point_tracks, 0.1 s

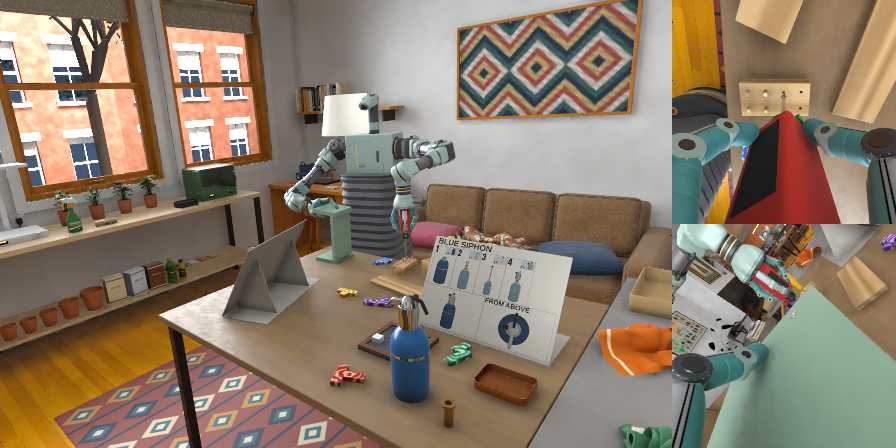R -2 -54 2034, 80 21 -56, -12 97 20, 8, tips 0 -22 146, 1 5 144, -8 4 142. L 290 20 1827, 9 97 24, -13 25 -96, 38, tips 0 24 145, 21 -19 145, -28 -6 145. Base. Camera 705, -7 -96 -26
0: (314.7, 206.5, 2.102)
1: (335.0, 208.5, 2.031)
2: (334.2, 214.4, 2.037)
3: (0.000, -0.022, 0.146)
4: (0.001, 0.005, 0.144)
5: (-0.008, 0.004, 0.142)
10: (402.8, 199.7, 1.799)
11: (404.4, 229.6, 1.799)
12: (404.1, 226.0, 1.855)
13: (0.000, 0.024, 0.145)
14: (0.021, -0.019, 0.145)
15: (-0.028, -0.006, 0.145)
base: (0.000, 0.000, 0.000)

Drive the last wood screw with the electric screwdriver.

0: (314.9, 207.5, 2.103)
1: (335.7, 206.3, 2.030)
2: (333.8, 219.7, 2.044)
3: (-0.001, 0.016, 0.123)
4: (-0.036, -0.021, 0.085)
5: (0.028, -0.016, 0.101)
10: (402.5, 196.0, 1.794)
11: (404.1, 225.5, 1.802)
12: (403.8, 222.9, 1.844)
13: (-0.001, -0.013, 0.121)
14: (-0.021, 0.011, 0.105)
15: (0.024, 0.014, 0.100)
